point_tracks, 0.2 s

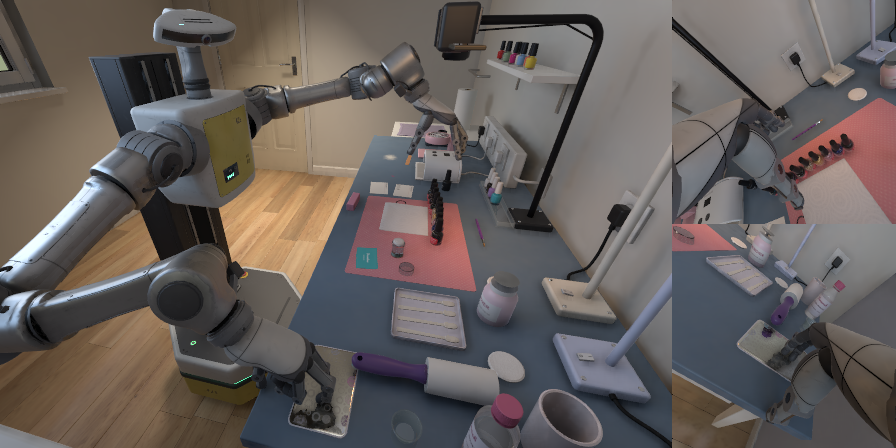R -69 255 480, 3 85 52, 97 9 -21, 85, tips 10 0 134, 25 102 135, 7 99 135, -10 43 72. L 261 -189 799, 1 85 53, -97 -11 20, 104, tips 9 10 133, 25 -112 135, 7 -113 135, -11 -113 131. Camera 486, -1 -85 -53
0: (282.1, 333.5, 0.417)
1: (261.1, 376.7, 0.491)
2: (323.4, 390.0, 0.469)
3: (0.010, 0.000, 0.134)
4: (0.025, 0.102, 0.135)
5: (0.007, 0.099, 0.135)
6: (-0.010, 0.043, 0.072)
10: (441.5, 103.8, 0.735)
11: (409.4, 150.1, 0.811)
12: (457.9, 153.3, 0.787)
13: (0.009, 0.010, 0.133)
14: (0.025, -0.112, 0.135)
15: (0.007, -0.113, 0.135)
16: (-0.011, -0.113, 0.131)

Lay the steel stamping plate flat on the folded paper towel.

0: (284.3, 330.5, 0.413)
1: (261.1, 373.5, 0.488)
2: (325.5, 387.6, 0.466)
5: (0.007, 0.105, 0.136)
10: (441.7, 103.9, 0.734)
11: (409.6, 150.3, 0.811)
12: (458.1, 153.4, 0.786)
